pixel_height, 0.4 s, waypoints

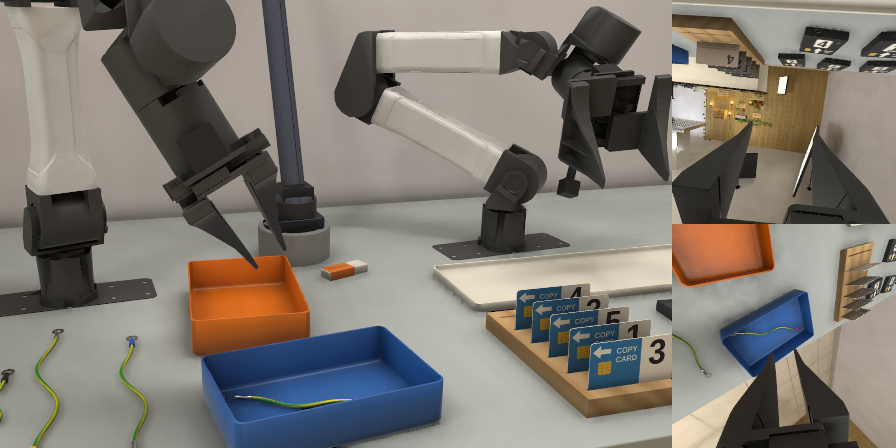R -61 199 598, 52 85 -7, 83 -49 26, 25. L 348 187 840, 13 30 -94, 99 -8 11, 75. Camera 336, 0 28 96, 100 -1 0

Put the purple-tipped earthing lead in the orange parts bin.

R327283111468436516496 L630174149
